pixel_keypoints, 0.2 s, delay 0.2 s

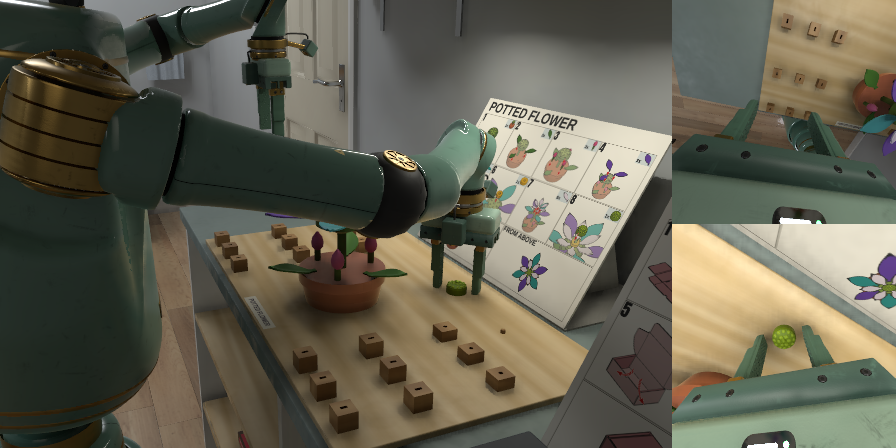R 189 91 992, 1 95 32, 90 13 -42, 50. L -116 -176 1145, 1 94 33, 38 30 -87, 70. Base. Camera 434, -1 -95 -32

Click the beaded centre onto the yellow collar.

R623476500606582494632588506 L432251500 B500500500
